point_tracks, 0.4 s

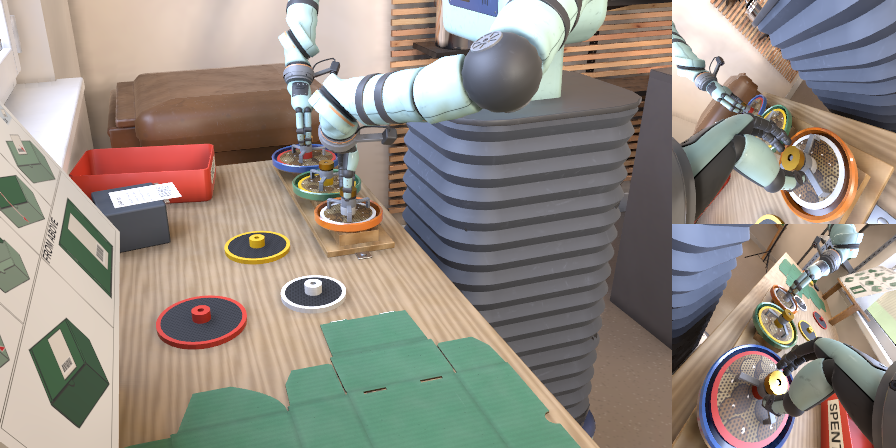R -65 -184 1440, 2 91 42, -3 42 -91, 37, tips 12 14 104, 20 64 106, 6 64 105. L 19 -61 1173, 2 90 43, 1 43 -90, 38, tips 13 -14 104, 20 -64 105, 5 -64 105. Base. Camera 529, -2 -91 -42
0: (302.1, 79.7, 1.390)
1: (305.4, 131.9, 1.466)
2: (303.7, 140.3, 1.414)
3: (0.012, 0.014, 0.104)
4: (0.020, 0.064, 0.106)
5: (0.006, 0.064, 0.105)
10: (345.5, 120.3, 1.122)
11: (346.6, 194.1, 1.147)
12: (345.7, 181.4, 1.199)
13: (0.013, -0.014, 0.104)
14: (0.020, -0.064, 0.105)
15: (0.005, -0.064, 0.105)
base: (0.000, 0.000, 0.000)

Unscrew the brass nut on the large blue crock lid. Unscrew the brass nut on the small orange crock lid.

0: (302.2, 80.3, 1.391)
1: (310.3, 132.7, 1.465)
2: (298.5, 140.6, 1.418)
10: (346.0, 119.7, 1.123)
11: (340.5, 193.2, 1.149)
12: (352.1, 181.4, 1.198)
13: (0.013, -0.013, 0.104)
15: (0.005, -0.065, 0.105)
